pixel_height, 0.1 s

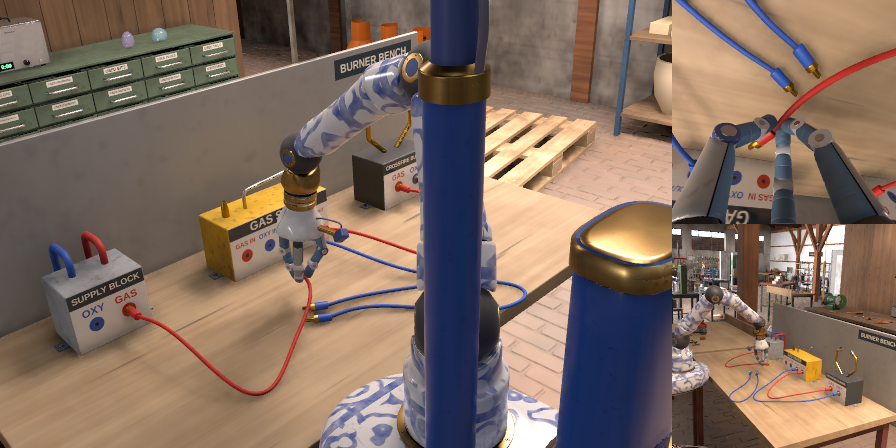R -114 669 1154, -11 99 6, -88 -6 -47, 3, tips 0 -18 148, 5 2 149, -5 2 149. Base. Camera 743, -3 44 90, 100 6 0

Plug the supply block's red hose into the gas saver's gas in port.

R286268070504472501501t500511495i484492490m515492490 B500500500
